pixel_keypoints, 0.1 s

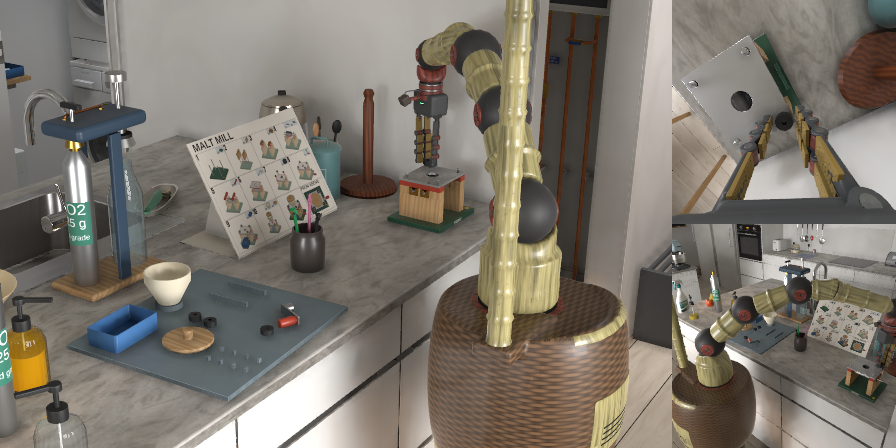R 248 -180 2775, 0 93 36, -49 -31 81, 35. Base. Camera 990, 0 -93 -36

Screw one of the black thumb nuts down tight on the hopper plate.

R592334500600402503582397497 B500500500
